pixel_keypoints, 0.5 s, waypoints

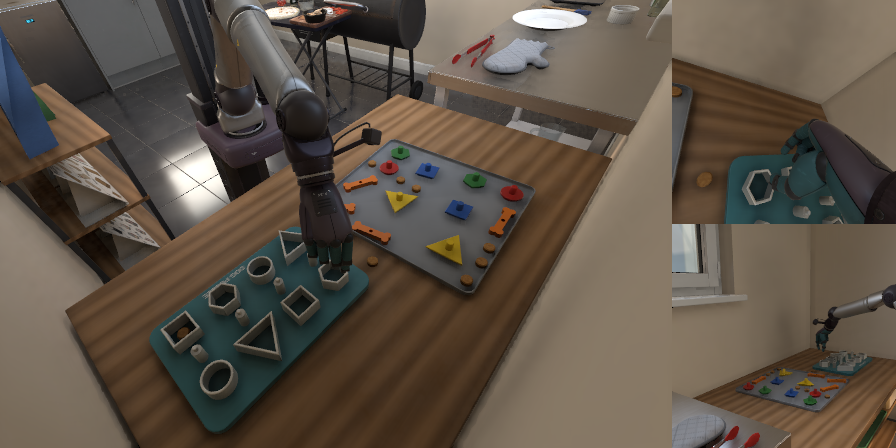R 6 56 568, 7 69 72, 25 69 -68, 18, tips 15 24 125, 15 71 125, 7 43 74, -10 40 66, -22 39 59. Base. Camera 564, -7 -69 -72

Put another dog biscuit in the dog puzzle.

R537443616532502600540526599t500500500i499500501m500500500r500500500l500500499 B500500500
